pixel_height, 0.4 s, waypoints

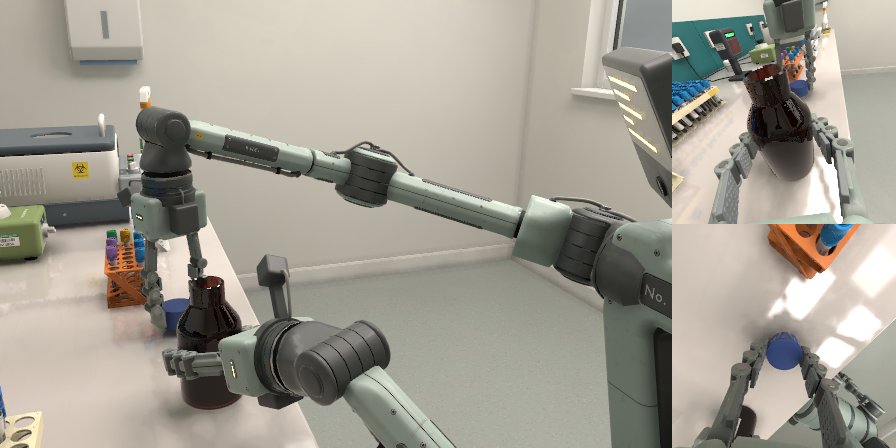R -215 361 782, 0 100 0, 73 0 68, 46. L -142 340 625, -61 34 72, 76 0 65, 68. Camera 394, 0 30 96, 100 0 0

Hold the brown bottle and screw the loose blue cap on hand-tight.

R176239138501466501489 L207348054500500500488
